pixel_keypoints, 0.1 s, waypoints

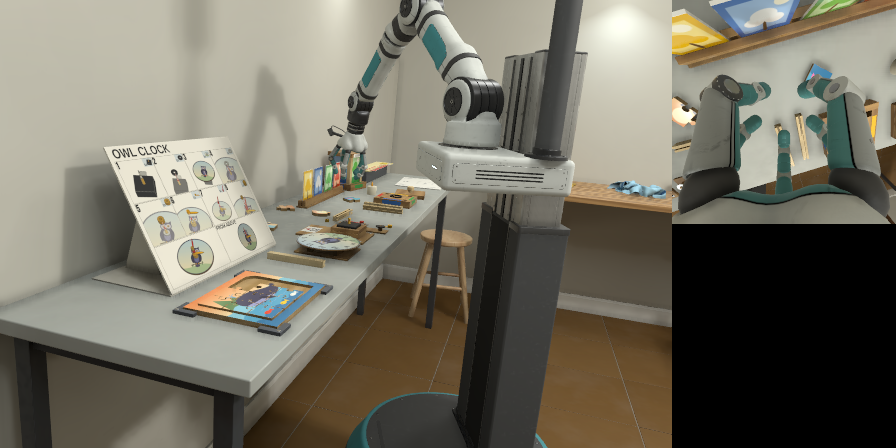R 39 -184 1938, -17 88 44, 98 15 9, 61, tips 0 -38 147, 37 -12 147, 22 31 147, -23 31 147, -37 -12 147. Base. Camera 388, 6 -97 -23

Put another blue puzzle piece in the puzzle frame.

R516384552503430552524436529t500500500i500500500m500500500r500500500l500500500 B499500500
